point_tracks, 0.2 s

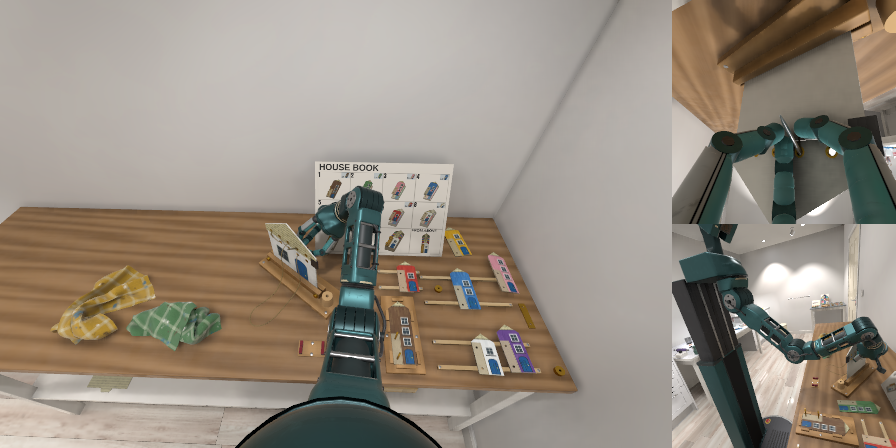R -88 56 770, -70 57 42, -16 45 -88, 8, tips 0 -9 153, 17 10 152, -8 4 153. Base. Camera 755, 0 -69 -72
0: (333.6, 217.9, 0.719)
1: (304.3, 240.7, 0.783)
2: (301.6, 246.1, 0.758)
3: (0.000, -0.009, 0.153)
4: (0.017, 0.010, 0.152)
5: (-0.008, 0.004, 0.153)
base: (0.000, 0.000, 0.000)

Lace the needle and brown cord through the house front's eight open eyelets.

0: (337.5, 213.9, 0.711)
1: (308.1, 236.7, 0.778)
2: (304.8, 243.4, 0.747)
3: (0.000, -0.017, 0.153)
4: (0.014, 0.008, 0.153)
5: (-0.015, 0.008, 0.153)
